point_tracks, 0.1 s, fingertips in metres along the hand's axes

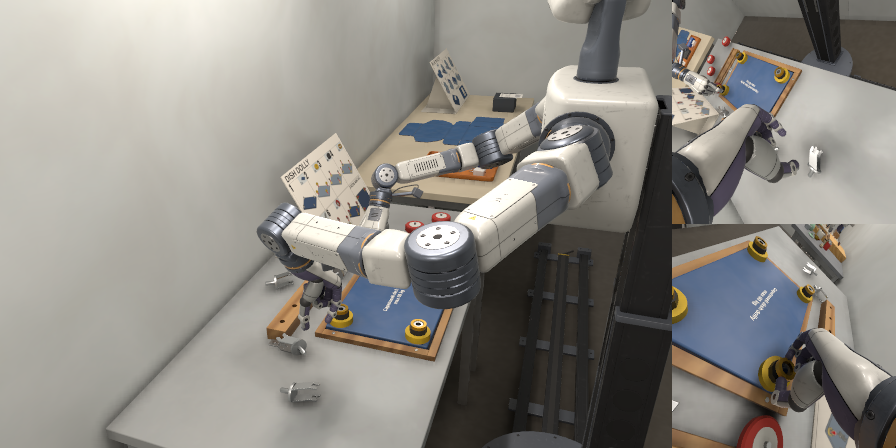R 120 89 1625, 4 90 44, -38 42 -82, 17, tips 17 25 106, 17 70 107, 6 44 64, -10 41 57, -22 41 51. L -36 188 1127, -15 95 28, -72 9 -69, 28, tips 15 -17 124, 15 -76 125, 6 -44 74, -10 -40 66, -21 -39 59. Base. Camera 847, -4 -90 -44
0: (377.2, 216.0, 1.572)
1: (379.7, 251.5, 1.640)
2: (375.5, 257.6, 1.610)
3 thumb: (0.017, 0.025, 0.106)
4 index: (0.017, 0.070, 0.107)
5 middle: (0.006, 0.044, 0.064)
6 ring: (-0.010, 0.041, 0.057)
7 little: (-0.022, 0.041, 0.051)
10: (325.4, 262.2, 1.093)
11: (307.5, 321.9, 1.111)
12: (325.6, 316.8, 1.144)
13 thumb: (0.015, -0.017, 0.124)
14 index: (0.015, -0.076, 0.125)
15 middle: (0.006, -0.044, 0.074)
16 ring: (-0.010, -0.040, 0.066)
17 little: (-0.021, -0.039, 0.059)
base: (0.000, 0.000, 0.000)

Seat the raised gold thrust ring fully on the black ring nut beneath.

0: (377.5, 215.5, 1.572)
1: (379.1, 252.2, 1.634)
2: (376.7, 255.8, 1.616)
3 thumb: (0.017, 0.029, 0.105)
4 index: (0.018, 0.066, 0.106)
5 middle: (0.006, 0.045, 0.063)
6 ring: (-0.010, 0.041, 0.056)
7 little: (-0.021, 0.041, 0.051)
10: (325.5, 262.2, 1.093)
11: (307.6, 321.9, 1.110)
12: (325.7, 316.8, 1.143)
